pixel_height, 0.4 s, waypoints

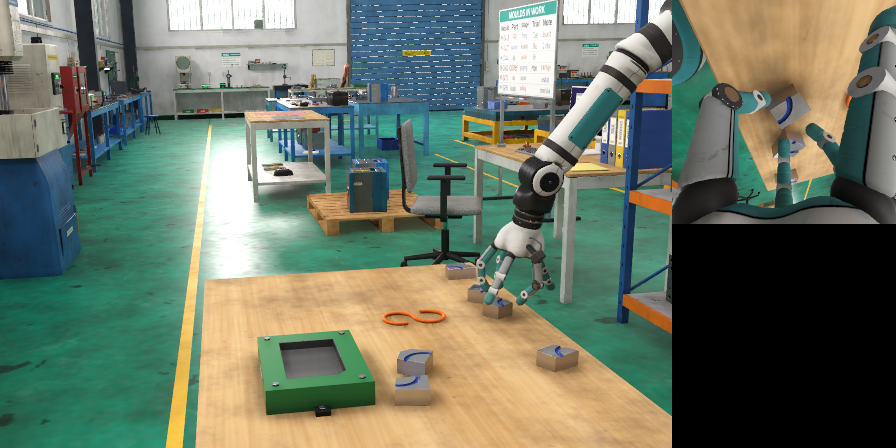R 343 467 1456, -23 97 11, -64 -23 73, 60, tips 0 -38 146, 111 -36 131, 22 31 146, -22 31 146, -111 -36 131. Base. Camera 520, 0 21 98, 100 2 0

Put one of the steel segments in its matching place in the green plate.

R497301028506500490501t500500500i502499498m500500500r500500500l498499498
